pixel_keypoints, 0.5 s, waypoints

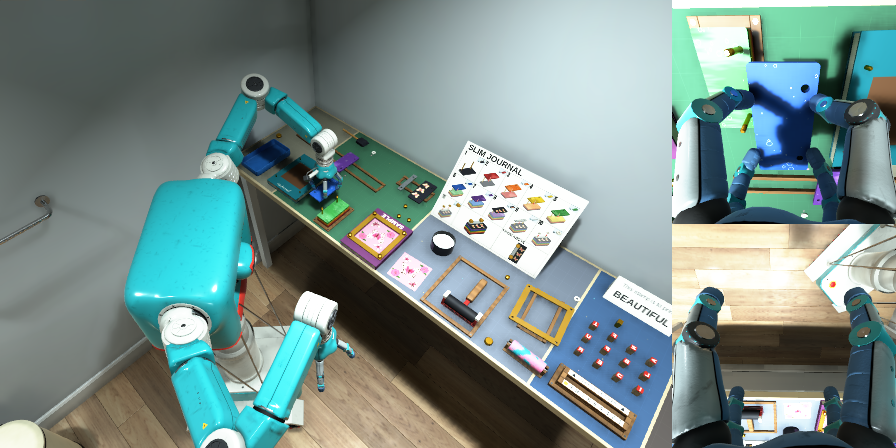R -36 308 970, 1 64 77, -4 -77 64, 126, tips 0 -73 123, 72 0 123, 0 72 123, -72 0 123. L -39 -137 1538, 0 63 78, -100 2 -1, 69, tips 0 39 123, 43 0 123, 0 -43 123, -42 0 123. Base. Camera 1194, -1 -63 -77

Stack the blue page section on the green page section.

R481662500 L492418484483454485502453485t500473490i461500486m500539485r539500485 B500500500
